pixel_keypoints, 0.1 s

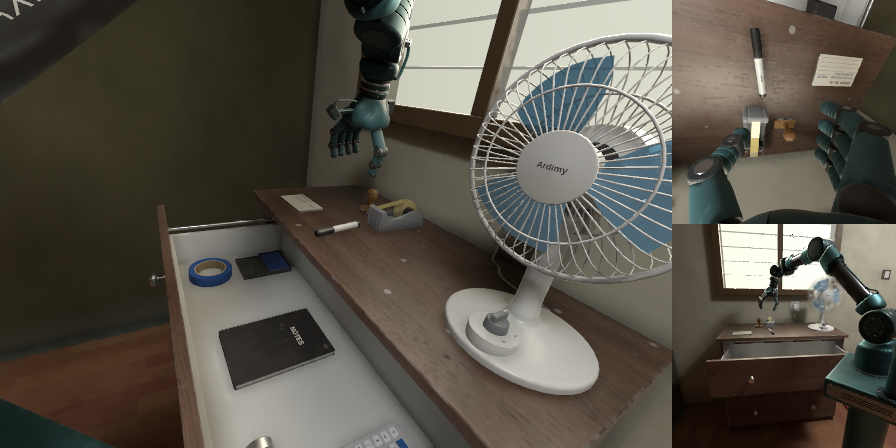R 53 -155 722, -15 76 63, -60 -58 56, 83, tips 0 -52 145, 35 49 146, 12 49 146, -12 49 146, -35 49 146. Camera 513, 12 -91 -39

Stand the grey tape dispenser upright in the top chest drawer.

R553336527553423531529393527t500501499i500500500m500500500r500500500l500500500
